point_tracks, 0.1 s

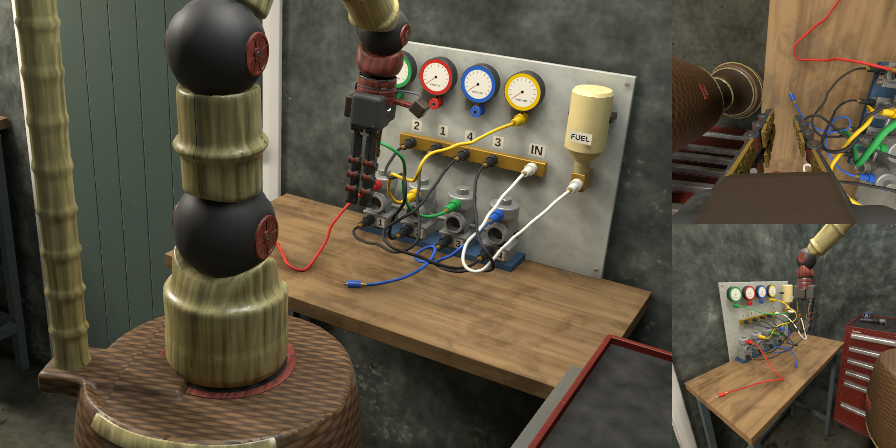R 49 -59 1509, -10 91 41, 39 -34 86, 30. Base. Camera 746, 3 -92 -39
0: (371.1, 122.9, 1.461)
1: (357.7, 193.3, 1.488)
2: (368.1, 184.5, 1.531)
base: (0.000, 0.000, 0.000)

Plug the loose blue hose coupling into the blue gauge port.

0: (375.5, 157.6, 1.506)
1: (365.5, 226.0, 1.531)
2: (368.2, 215.5, 1.576)
